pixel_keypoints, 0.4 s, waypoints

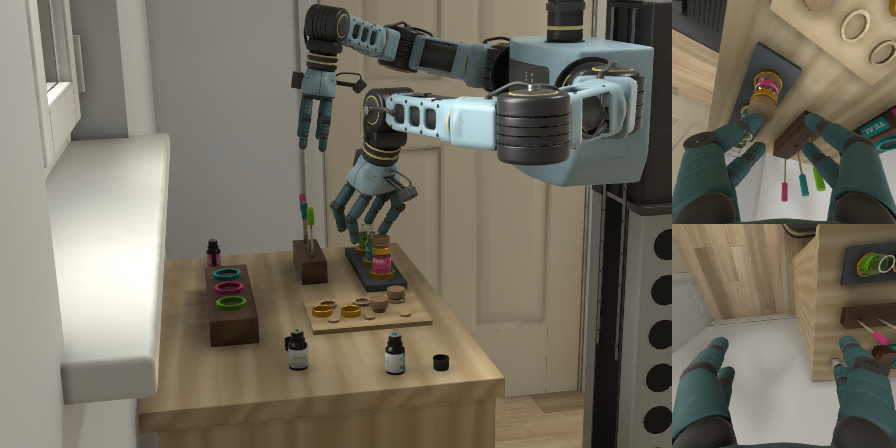R -47 -169 1839, -14 96 25, 7 26 -96, 112, tips 19 -66 131, 19 66 131, -19 66 131, -19 -66 131. L 45 4 1570, -18 82 54, -78 21 -58, 42, tips 18 29 131, 19 -29 129, -19 -29 131, -19 29 131. Base. Camera 522, -3 -96 -26

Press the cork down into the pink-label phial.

R482279500473362500475379500 L541407498511503498538493497t500500500i500502504m500499500r500501500 B500500500
